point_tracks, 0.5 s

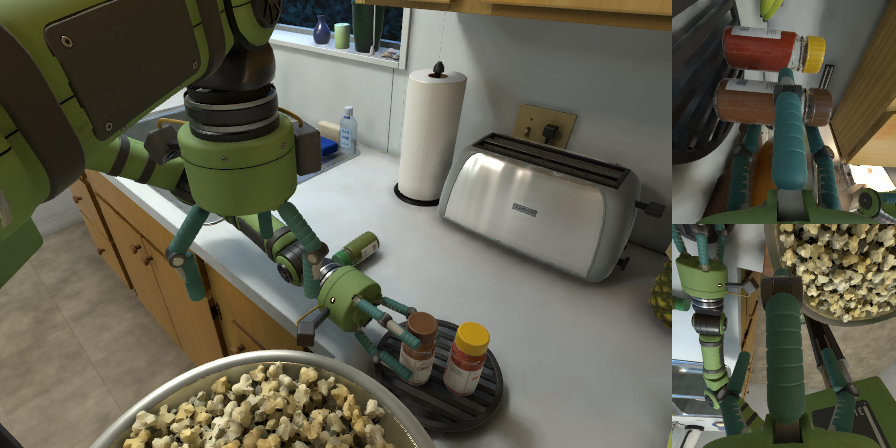R -72 47 365, 1 82 57, 2 57 -82, 102. L 103 161 498, 70 44 -57, 40 -90 -20, 58. Camera 503, -1 -82 -57
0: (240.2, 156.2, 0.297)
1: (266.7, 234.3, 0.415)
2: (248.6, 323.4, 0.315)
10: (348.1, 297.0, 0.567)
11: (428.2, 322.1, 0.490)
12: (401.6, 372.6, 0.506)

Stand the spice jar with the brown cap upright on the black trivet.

0: (239.8, 156.0, 0.297)
1: (266.4, 234.1, 0.415)
2: (248.2, 323.3, 0.315)
10: (347.6, 300.8, 0.571)
11: (425.1, 329.7, 0.496)
12: (402.2, 373.1, 0.509)
